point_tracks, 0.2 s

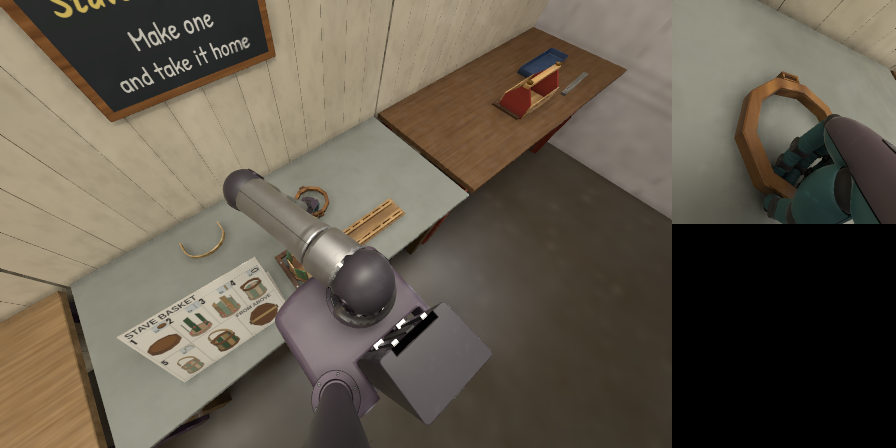R -130 -49 1173, 5 47 88, 4 -88 47, 14, tips 15 30 125, 21 58 126, 4 60 125, -12 58 122, -28 60 110. Base. Camera 1029, 0 -47 -88
0: (302.9, 198.2, 1.068)
1: (306.7, 215.7, 1.165)
2: (307.4, 209.4, 1.181)
3: (0.015, 0.030, 0.125)
4: (0.021, 0.058, 0.126)
5: (0.004, 0.060, 0.125)
6: (-0.012, 0.058, 0.122)
7: (-0.028, 0.060, 0.110)
base: (0.000, 0.000, 0.000)

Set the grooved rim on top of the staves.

0: (302.9, 198.3, 1.068)
1: (306.9, 214.6, 1.169)
2: (307.3, 210.9, 1.178)
3: (0.018, 0.058, 0.114)
4: (0.020, 0.044, 0.120)
5: (0.004, 0.050, 0.122)
6: (-0.012, 0.054, 0.120)
7: (-0.027, 0.058, 0.109)
